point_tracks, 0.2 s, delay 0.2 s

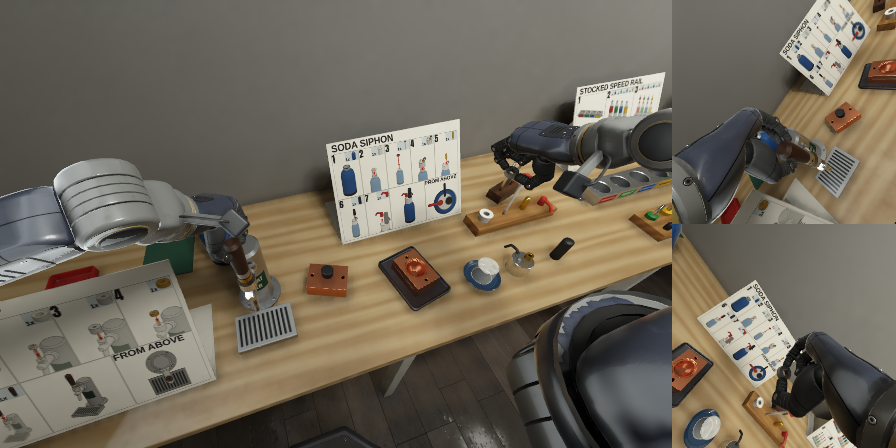R 321 -92 545, 11 38 92, -54 -75 38, 9, tips 17 30 106, 18 62 108, 6 45 64, -10 42 58, -22 41 52. L -177 38 503, 0 66 75, -16 74 -66, 24, tips 15 -27 124, 24 -66 125, 6 -66 125, -10 -42 56, -22 -42 51. Base. Head -17 49. Camera 725, 0 -66 -75
0: (543.9, 129.2, 0.435)
1: (515.1, 178.4, 0.539)
2: (503.3, 167.7, 0.550)
3: (0.017, 0.030, 0.106)
4: (0.018, 0.062, 0.108)
5: (0.006, 0.045, 0.064)
6: (-0.010, 0.042, 0.058)
7: (-0.022, 0.041, 0.052)
10: (208.1, 193.3, 0.414)
11: (225.7, 256.0, 0.489)
12: (235.8, 235.4, 0.518)
13: (0.015, -0.027, 0.124)
14: (0.024, -0.066, 0.125)
15: (0.006, -0.066, 0.125)
16: (-0.010, -0.042, 0.056)
17: (-0.022, -0.042, 0.051)
base: (0.000, 0.000, 0.000)
head: (-0.302, 0.849)

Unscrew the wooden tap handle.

0: (543.9, 129.0, 0.434)
1: (514.4, 177.5, 0.540)
2: (504.1, 168.3, 0.549)
3: (0.017, 0.032, 0.105)
4: (0.019, 0.057, 0.106)
7: (-0.021, 0.041, 0.052)
10: (208.6, 192.9, 0.415)
11: (234.9, 250.4, 0.497)
12: (227.0, 239.7, 0.512)
13: (0.017, -0.043, 0.120)
14: (0.022, -0.056, 0.122)
15: (0.006, -0.059, 0.122)
16: (-0.011, -0.043, 0.056)
17: (-0.021, -0.041, 0.051)
head: (-0.299, 0.848)
